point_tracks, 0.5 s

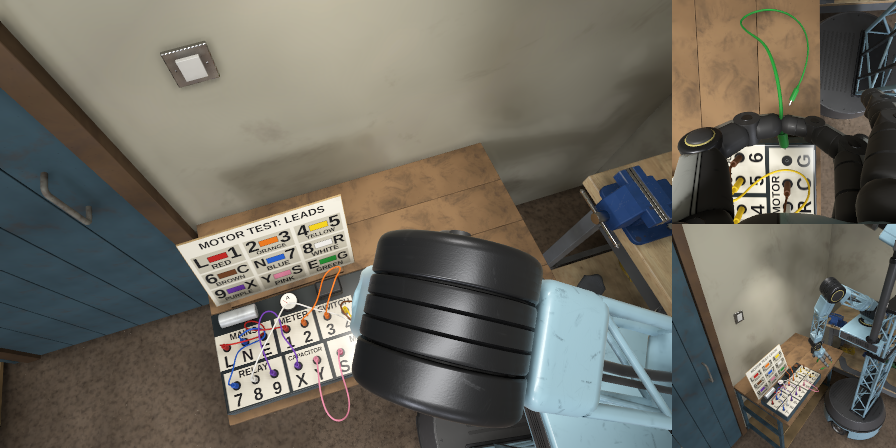R 241 215 987, 46 23 86, 22 91 -36, 0, tips 0 -14 158, 30 95 176, 0 6 162, -30 102 174. Camera 1172, -6 -42 -91
0: (422.5, 311.1, 0.884)
1: (435.4, 309.3, 0.990)
2: (438.0, 317.6, 0.983)
3: (0.000, -0.014, 0.158)
4: (0.030, 0.095, 0.176)
5: (0.000, 0.006, 0.162)
6: (-0.030, 0.102, 0.174)

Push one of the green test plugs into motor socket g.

0: (387.3, 330.1, 0.913)
1: (416.6, 318.3, 1.001)
2: (419.2, 326.6, 0.995)
3: (0.000, -0.007, 0.154)
4: (0.030, 0.095, 0.177)
5: (0.000, -0.006, 0.154)
6: (-0.030, 0.108, 0.170)
